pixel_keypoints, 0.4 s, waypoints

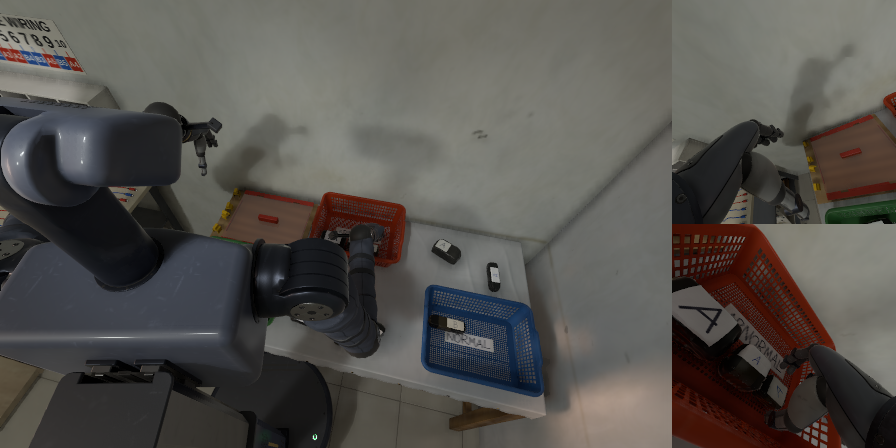R 130 78 1166, 23 63 74, 21 -78 59, 64, tips 15 7 125, 24 87 126, 7 86 125, -10 41 61, -22 40 56. L -362 -191 897, -2 60 80, 1 80 -60, 96, tips 15 12 123, 21 -106 124, 4 -106 125, -13 -107 122, -28 -104 102. Base. Camera 1780, 2 -60 -80

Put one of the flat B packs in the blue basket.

R526487427528537429534504437t500499500i500501500m500501500r500500503l500500503 L358345500 B500500500
